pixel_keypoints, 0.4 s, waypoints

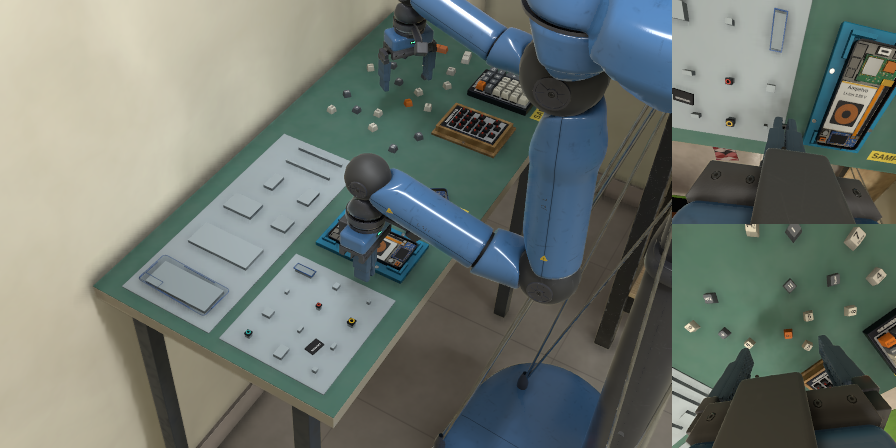R 153 -319 1958, 0 71 71, 92 -28 28, 94. L 51 83 1591, 0 71 70, 54 -59 60, 6. Base. Camera 2128, 0 -71 -71

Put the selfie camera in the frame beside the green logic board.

R572211500 L515432548517499544512509547 B500500500
